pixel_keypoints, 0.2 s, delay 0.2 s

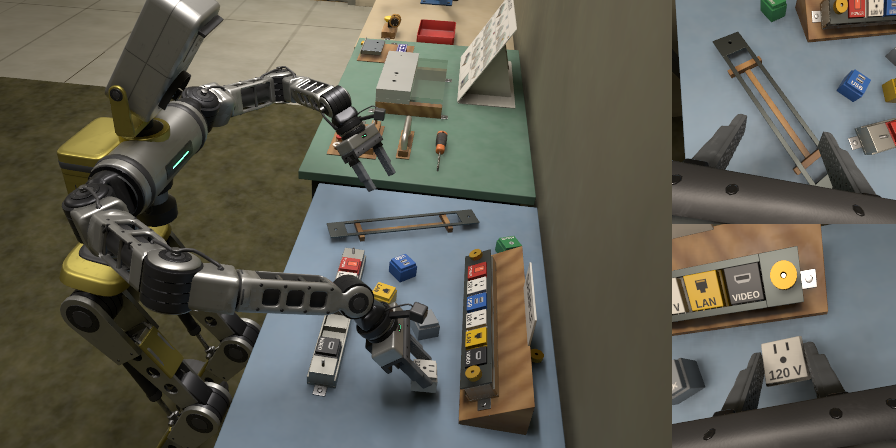R 156 258 1135, 63 66 40, -10 58 -81, 44. L 106 -110 1526, 51 85 15, -58 47 -67, 79. Base. Camera 1747, 1 -81 -58

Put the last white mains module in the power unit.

R507595544548644535545671546 L517365500 B500500500
